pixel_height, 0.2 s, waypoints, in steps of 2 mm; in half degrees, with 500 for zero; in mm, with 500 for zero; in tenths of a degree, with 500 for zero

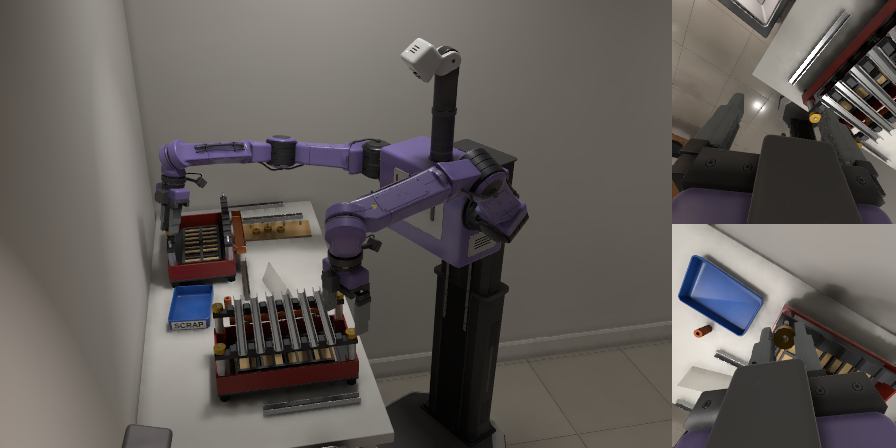R -481 902 1720, -16 97 -20, -76 1 65, 27. L 12 814 1158, 0 100 0, -59 0 81, 94. Base. Camera 1975, 0 46 89, 100 1 0

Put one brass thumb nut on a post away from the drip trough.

R167227537500503502474 L345314581 B500500500
